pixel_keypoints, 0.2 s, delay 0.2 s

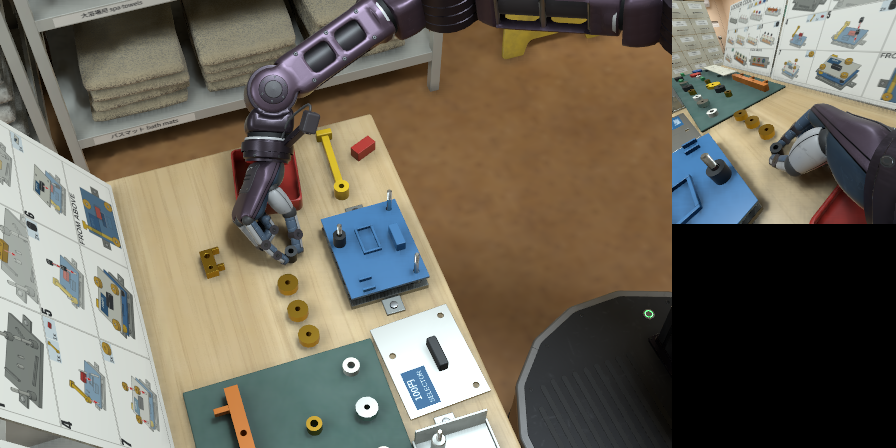R -62 35 1282, 50 83 24, -75 55 -37, 5, tips 13 25 104, 13 48 106, 5 38 53, -9 35 47, -18 35 43. Base. Camera 1923, -3 -58 -81

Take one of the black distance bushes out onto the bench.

R401420500457534499445548501i500500500m500500500r500500500l500500500 B500500500
